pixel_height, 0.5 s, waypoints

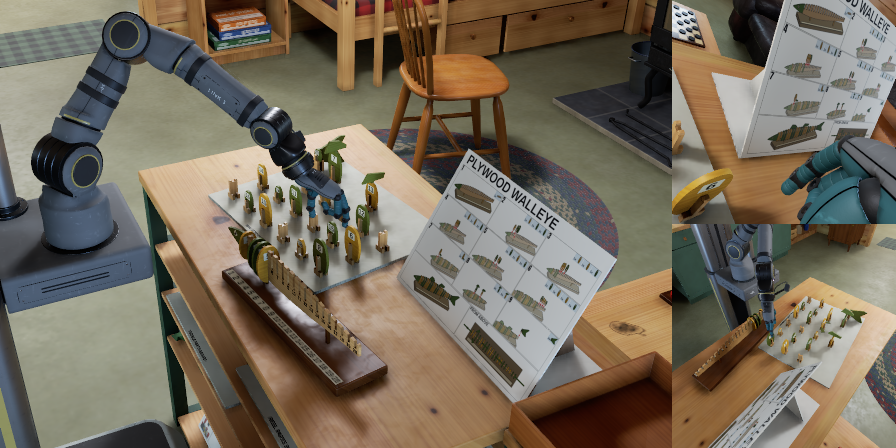R -14 924 1486, 4 99 11, 88 2 -47, 40, tips 12 3 105, 12 75 105, 5 37 62. Base. Camera 1059, 0 53 85, 100 0 0

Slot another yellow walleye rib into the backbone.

R350217117499547498499t500500500i500500500m500500500 B500500500
